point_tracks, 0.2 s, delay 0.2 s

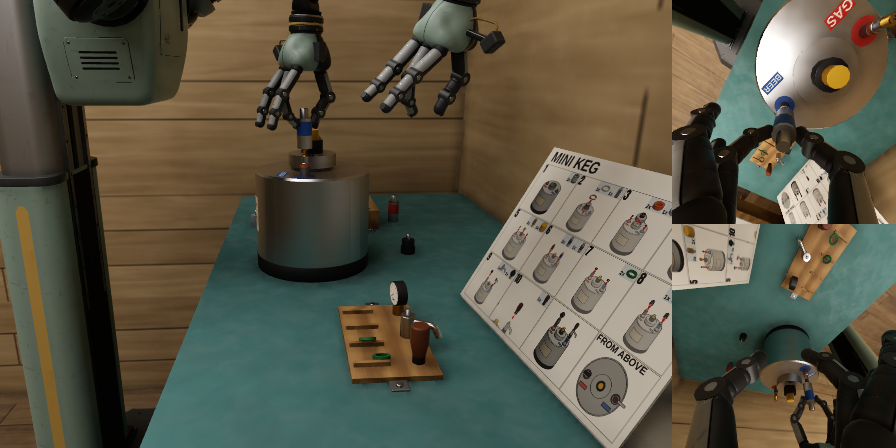R 136 -177 790, -19 84 51, -81 16 -57, 39, tips 0 -29 145, 23 102 129, 0 27 147, -23 100 131. L -56 -189 961, -3 96 27, 83 -13 55, 19, tips 0 19 144, 23 -78 145, 0 -18 146, -23 -78 145. Base. Camera 388, 0 -96 -28
0: (450.7, 20.5, 0.730)
1: (440.3, 103.4, 0.807)
2: (412.2, 104.6, 0.774)
3: (0.000, -0.029, 0.145)
4: (0.023, 0.102, 0.129)
5: (0.000, 0.027, 0.147)
6: (-0.023, 0.100, 0.131)
10: (304.8, 48.7, 0.929)
11: (313.0, 118.3, 0.972)
12: (294.5, 118.7, 0.950)
13: (0.000, 0.019, 0.144)
14: (0.023, -0.078, 0.145)
15: (0.000, -0.018, 0.146)
16: (-0.023, -0.078, 0.145)
base: (0.000, 0.000, 0.000)

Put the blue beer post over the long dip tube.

0: (450.7, 20.5, 0.730)
1: (440.3, 103.4, 0.807)
2: (412.3, 104.6, 0.774)
4: (0.023, 0.102, 0.130)
6: (-0.023, 0.103, 0.128)
10: (304.9, 51.8, 0.930)
11: (309.6, 121.3, 0.969)
12: (298.2, 121.6, 0.955)
13: (0.000, -0.005, 0.133)
15: (0.000, 0.018, 0.126)
16: (-0.023, -0.077, 0.146)
